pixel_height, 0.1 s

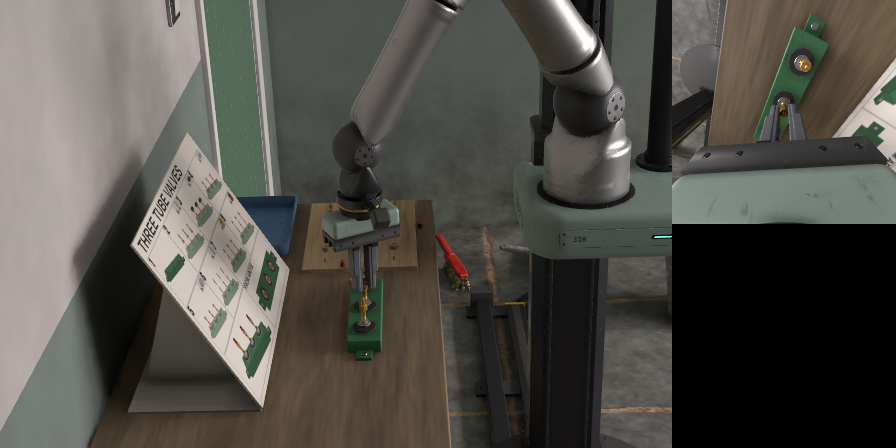R -4 822 1550, 0 100 0, -91 0 -42, 11. Base. Camera 893, -2 42 91, 100 6 0

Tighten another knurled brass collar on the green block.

R363280070500500500489 B500500500
